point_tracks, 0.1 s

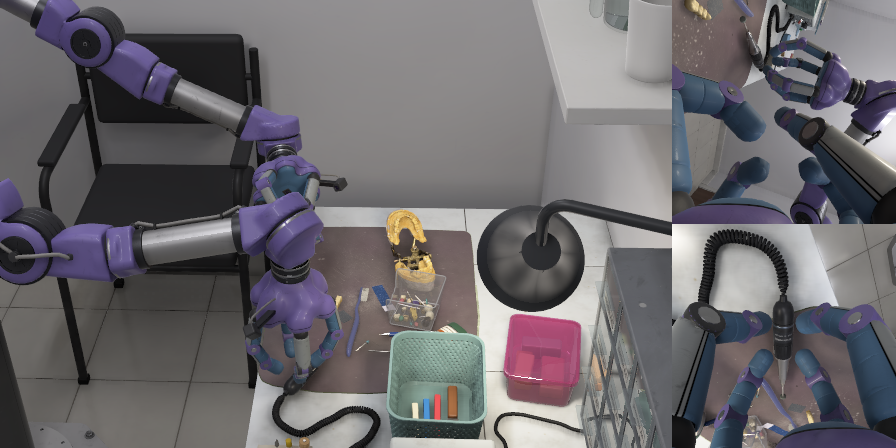R -66 223 1661, 2 82 57, -24 -55 80, 42, tips 0 -30 179, 30 0 179, 0 31 179, -31 0 179. L -74 21 1824, 14 73 -67, 86 -43 -28, 14, tips 0 0 179, 34 0 132, 0 -34 132, -34 0 132. Camera 1186, -2 -82 -57
0: (291.6, 302.6, 1.592)
1: (298.7, 372.5, 1.636)
2: (290.8, 347.6, 1.685)
3: (0.000, -0.030, 0.179)
4: (0.030, 0.000, 0.179)
5: (0.000, 0.031, 0.179)
6: (-0.031, 0.000, 0.179)
10: (285.9, 187.4, 1.904)
11: (301.4, 230.8, 1.819)
12: (285.3, 238.9, 1.829)
13: (0.000, 0.000, 0.179)
14: (0.034, 0.000, 0.132)
15: (0.000, -0.034, 0.132)
16: (-0.034, 0.000, 0.132)

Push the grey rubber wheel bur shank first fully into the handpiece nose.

0: (291.5, 302.6, 1.592)
1: (298.7, 372.7, 1.636)
2: (290.7, 347.6, 1.685)
3: (0.000, -0.031, 0.179)
4: (0.031, 0.000, 0.179)
10: (285.4, 187.5, 1.904)
11: (300.9, 231.0, 1.819)
12: (284.7, 239.1, 1.829)
13: (0.000, 0.000, 0.178)
15: (0.000, -0.034, 0.133)
16: (-0.034, 0.000, 0.133)
